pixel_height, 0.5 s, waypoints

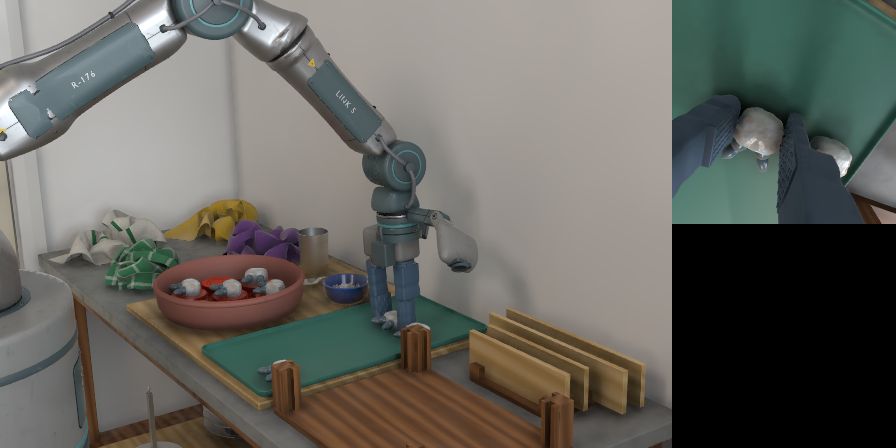R 85 592 1507, 4 100 -5, 66 -7 -75, 37. Base. Camera 622, -1 28 96, 100 4 0

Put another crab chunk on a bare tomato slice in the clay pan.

R379280094500489500499 B500500500
